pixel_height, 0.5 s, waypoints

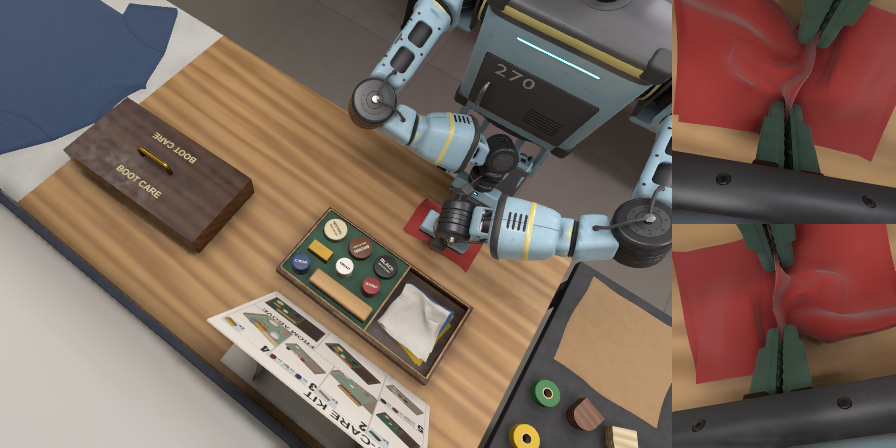R 361 953 457, -24 90 -37, -83 0 55, 2. L 314 954 400, 13 97 20, 83 0 -55, 3. Base. Camera 969, 5 91 42, 100 -6 0

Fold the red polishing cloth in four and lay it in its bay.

R456216035501500500498 L441237034500500500503 B500500500
